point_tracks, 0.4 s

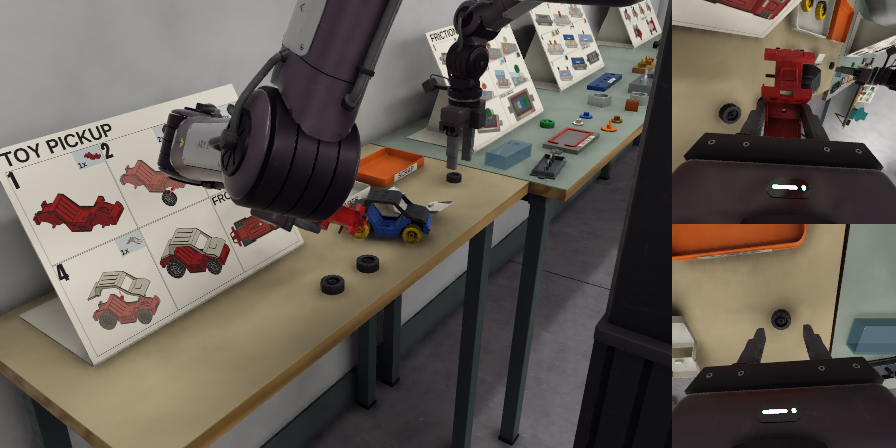R 261 -138 1358, 1 90 44, 62 -35 70, 54. L -26 -22 988, 48 30 82, 39 -92 11, 49. Base. Camera 536, -2 -90 -45
0: (462.8, 102.6, 1.305)
1: (449.8, 163.1, 1.332)
2: (466.7, 153.3, 1.384)
10: (274.7, 180.5, 0.890)
11: (327.1, 188.0, 0.992)
12: (309.6, 229.0, 0.984)
base: (0.000, 0.000, 0.000)

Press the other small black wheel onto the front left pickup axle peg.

0: (458.0, 116.1, 1.317)
1: (450.2, 173.1, 1.359)
2: (458.4, 168.0, 1.384)
10: (274.7, 179.9, 0.890)
11: (331.3, 197.9, 0.982)
12: (305.3, 218.4, 0.994)
